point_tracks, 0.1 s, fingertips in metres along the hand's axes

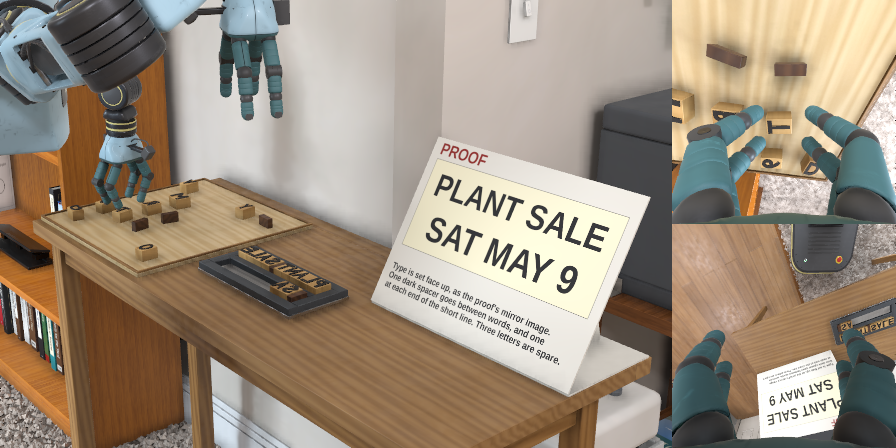R -111 -164 1362, 0 94 34, -30 -32 90, 112, tips 19 -66 131, 19 66 131, -19 66 131, -19 -66 131. L -427 -55 2122, -4 93 38, -65 26 -72, 39, tips 19 28 131, 19 -28 132, -19 -28 131, -19 27 131. Base. Camera 736, 0 -94 -34
0: (246.7, 2.1, 1.321)
1: (261.4, 107.6, 1.302)
2: (238.2, 85.5, 1.421)
3 thumb: (0.019, -0.066, 0.131)
4 index: (0.019, 0.066, 0.131)
5 middle: (-0.019, 0.066, 0.131)
6 ring: (-0.019, -0.066, 0.131)
10: (120.7, 138.9, 2.077)
11: (111.0, 199.5, 2.101)
12: (134.3, 192.3, 2.144)
13 thumb: (0.019, 0.028, 0.131)
14 index: (0.019, -0.028, 0.132)
15 middle: (-0.019, -0.028, 0.131)
16 ring: (-0.019, 0.027, 0.131)
base: (0.000, 0.000, 0.000)

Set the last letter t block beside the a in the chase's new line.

0: (246.0, 1.6, 1.321)
1: (260.8, 107.1, 1.303)
2: (237.7, 85.0, 1.421)
10: (111.9, 139.4, 2.106)
11: (102.1, 199.1, 2.131)
12: (125.1, 191.8, 2.174)
15 middle: (-0.019, -0.028, 0.132)
16 ring: (-0.019, 0.028, 0.131)
